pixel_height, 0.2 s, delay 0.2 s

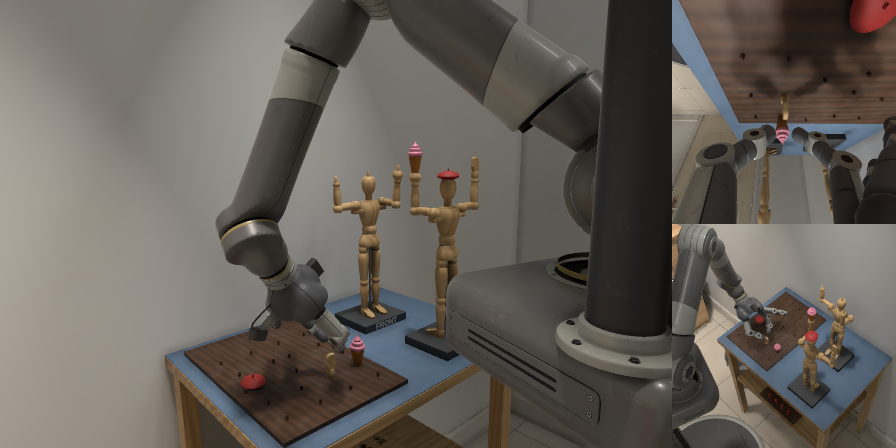R -25 361 783, 39 81 43, -66 -7 74, 21, tips 0 -23 176, 30 124 157, 0 21 178, -30 125 157. Camera 454, -1 19 98, 100 3 0

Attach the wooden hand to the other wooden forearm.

R326341083500500501499t500500500i500500500m500500500r500500500
